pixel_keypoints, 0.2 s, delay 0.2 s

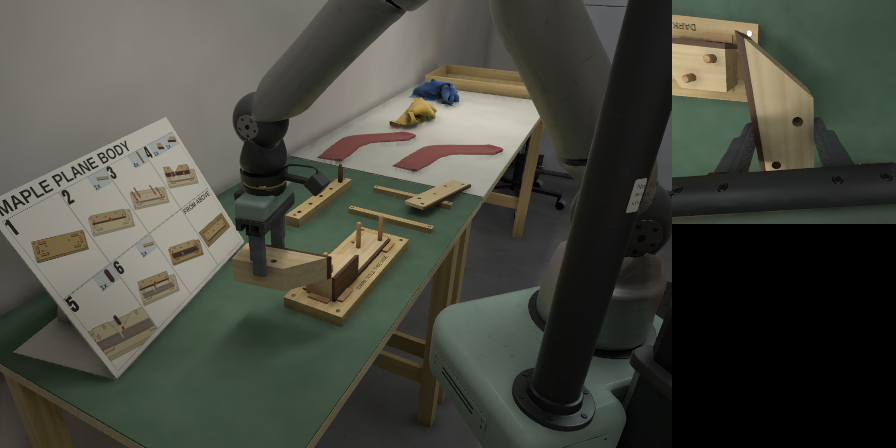R -106 53 817, -1 88 47, -31 45 -84, 58. Camera 1365, 1 -88 -47

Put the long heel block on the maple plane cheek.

R462416561479506541448526573
